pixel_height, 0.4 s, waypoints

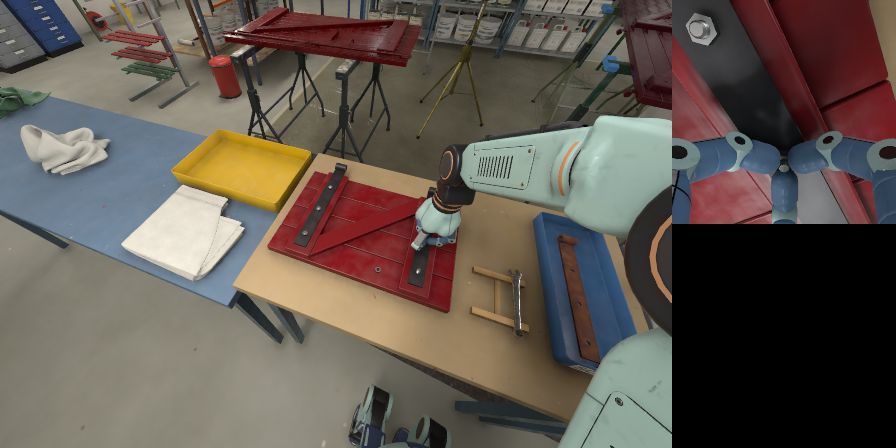R 230 535 328, -1 100 -1, 21 -1 -98, 8, tips 0 -12 131, 10 6 132, -10 6 132. Base. Camera 582, 0 81 58, 100 0 0

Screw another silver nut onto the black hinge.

R423241046500431501509t500496500i503502500m496502500 B500500500
